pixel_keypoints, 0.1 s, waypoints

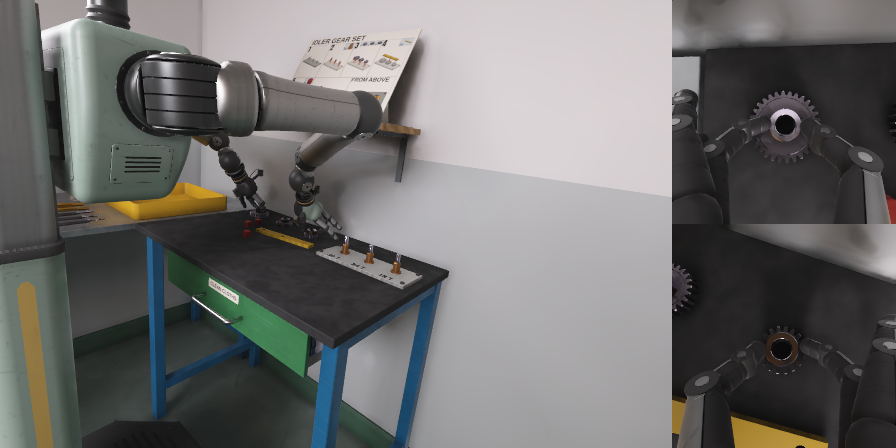R -82 18 1205, 8 64 77, 96 14 -22, 33, tips 0 -27 145, 23 92 138, 0 24 147, -23 90 138. L -313 -67 1411, 32 70 64, 68 29 -67, 28, tips 0 25 144, 23 -86 142, 0 -20 145, -23 -85 141. Base. Camera 1153, 11 -96 -25

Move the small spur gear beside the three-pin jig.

R471472500470505499481507501t500505499i500498501m500491497r500492504 L409441500425476504421473497t500491498i500503502m500512497r500506504 B499500500
